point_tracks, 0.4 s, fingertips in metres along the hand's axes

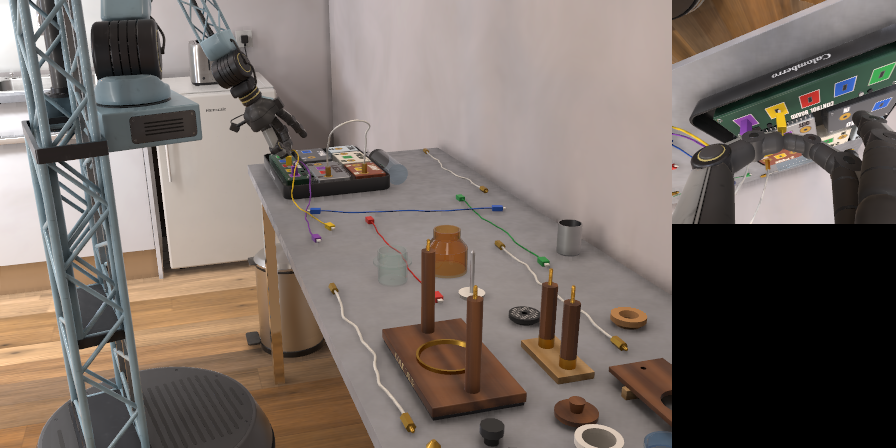R -132 -202 2077, 52 75 42, 9 -53 84, 0, tips 0 -12 159, 30 97 175, 0 7 162, -30 97 175. Base. Camera 599, -3 -94 -33
0: (263.9, 116.2, 2.027)
1: (287.2, 152.4, 2.069)
2: (288.3, 149.2, 2.085)
3 thumb: (0.000, -0.012, 0.159)
4 index: (0.030, 0.097, 0.175)
5 middle: (0.000, 0.007, 0.162)
6 ring: (-0.030, 0.097, 0.175)
base: (0.000, 0.000, 0.000)

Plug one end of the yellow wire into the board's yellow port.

0: (266.1, 118.8, 2.029)
1: (289.4, 154.9, 2.070)
2: (290.4, 151.7, 2.087)
3 thumb: (0.000, -0.006, 0.156)
5 middle: (0.000, -0.002, 0.157)
